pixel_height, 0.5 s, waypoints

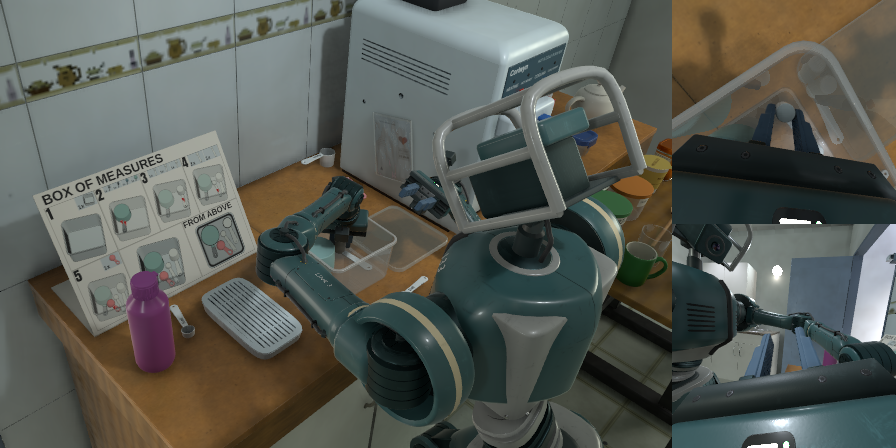R 201 701 1053, -50 -37 -79, -74 -30 61, 32. L 70 920 1180, 1 92 39, 100 1 -6, 25. Base. Camera 956, 4 59 80, 100 -6 0

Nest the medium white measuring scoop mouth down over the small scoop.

R411198255 L340240039500500500505 B500500500
